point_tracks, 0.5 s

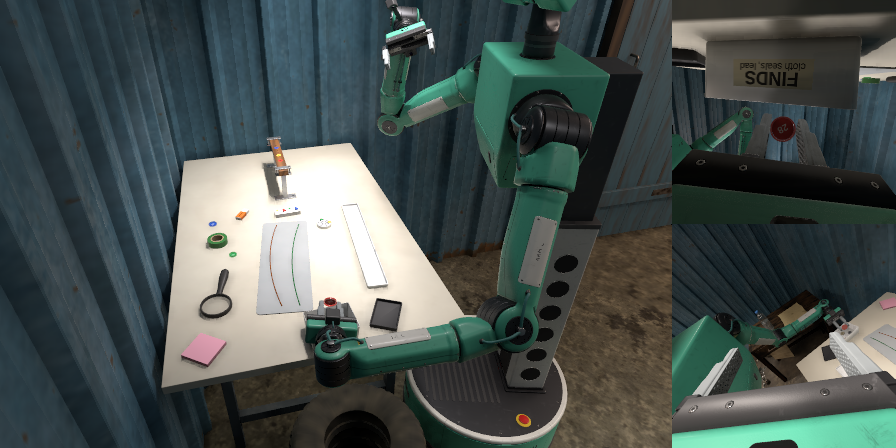R 194 -441 1209, -4 76 -65, -92 22 32, 110. L -15 200 1100, -4 -36 93, -99 -9 -7, 31. Camera 851, -2 -84 -55
0: (405.7, 33.8, 1.287)
1: (432.6, 47.7, 1.189)
2: (384.7, 64.2, 1.230)
10: (330.3, 335.7, 0.989)
11: (318.4, 305.2, 1.098)
12: (339.5, 306.8, 1.102)

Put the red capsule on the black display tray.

10: (330.6, 313.0, 0.972)
11: (326.8, 294.1, 1.091)
12: (342.7, 300.8, 1.090)
